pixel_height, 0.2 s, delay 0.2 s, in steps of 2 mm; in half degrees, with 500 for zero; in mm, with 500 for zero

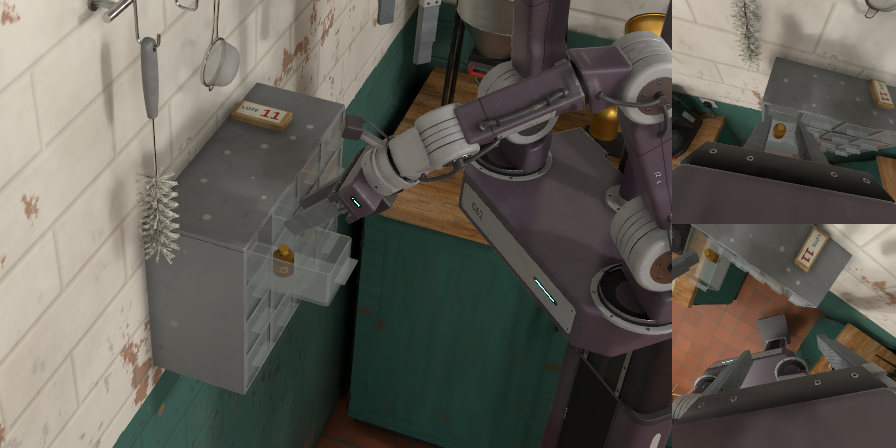R 143 834 1461, 0 100 0, -41 0 91, 110. L 4 970 1198, -66 71 25, 35 0 93, 41. Camera 2415, 3 63 77, 100 -5 0

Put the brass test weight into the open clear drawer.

R402034791 L307205730500500500500
